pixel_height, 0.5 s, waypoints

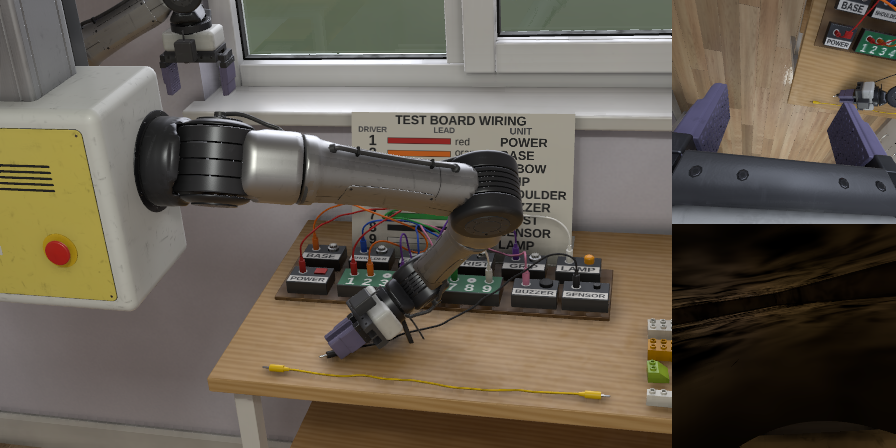R -85 951 1448, -84 47 -27, 30 0 -95, 11. L -291 575 1723, 0 100 0, 96 0 -27, 94. Base. Camera 974, -4 45 89, 100 9 0

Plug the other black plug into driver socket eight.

R339335038500499500489 L200084400 B500500500
